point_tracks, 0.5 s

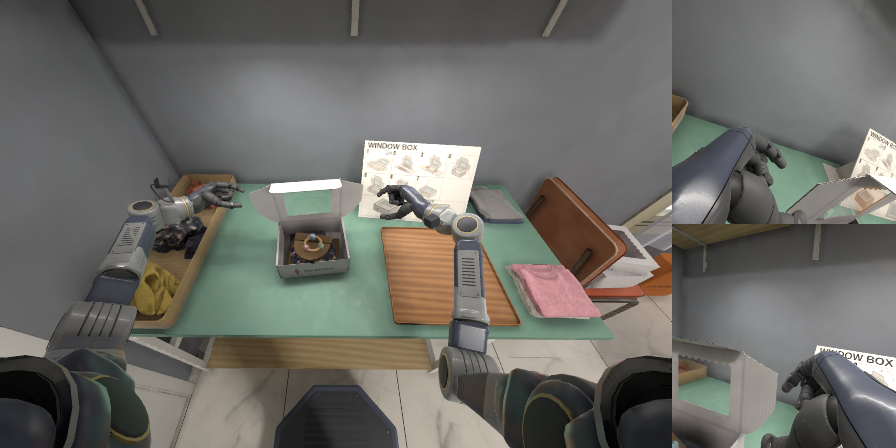R 140 -57 690, -71 19 68, -12 -98 14, 33, tips 15 14 124, 15 80 125, 6 44 74, -10 40 66, -22 39 60. L -308 -85 729, 93 14 34, 13 74 -66, 34, tips 15 -13 124, 16 -80 125, 6 -44 74, -10 -40 66, -21 -39 60. Base. Head 0 49. Camera 706, 0 -66 -75
0: (419.9, 193.1, 0.608)
1: (382.9, 212.7, 0.686)
2: (380.3, 195.5, 0.694)
3: (0.015, 0.014, 0.124)
4: (0.015, 0.080, 0.125)
5: (0.006, 0.044, 0.074)
6: (-0.010, 0.040, 0.066)
7: (-0.022, 0.039, 0.060)
10: (195.1, 189.2, 0.688)
11: (236.8, 202.0, 0.711)
12: (239.3, 190.7, 0.746)
13: (0.015, -0.013, 0.124)
14: (0.016, -0.080, 0.125)
15: (0.006, -0.044, 0.074)
16: (-0.010, -0.040, 0.066)
17: (-0.021, -0.039, 0.060)
base: (0.000, 0.000, 0.000)
head: (0.001, 0.849)

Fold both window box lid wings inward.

0: (422.7, 190.5, 0.645)
1: (382.9, 208.4, 0.697)
2: (382.3, 193.2, 0.719)
4: (0.016, 0.080, 0.125)
5: (0.006, 0.043, 0.074)
6: (-0.010, 0.040, 0.065)
7: (-0.021, 0.039, 0.060)
17: (-0.021, -0.039, 0.059)
